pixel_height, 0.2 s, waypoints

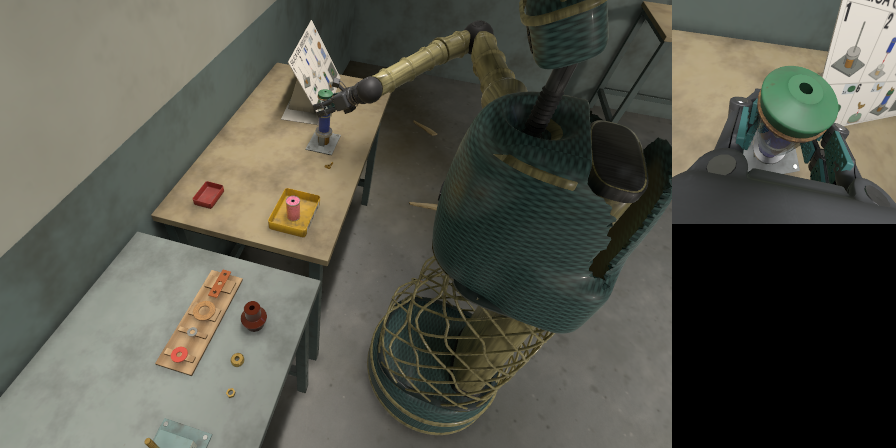R 0 845 1361, -66 59 46, 57 0 82, 55. Base. Camera 1014, 4 74 67, 100 -5 0

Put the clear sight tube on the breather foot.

R323109151500500500494 B500500500
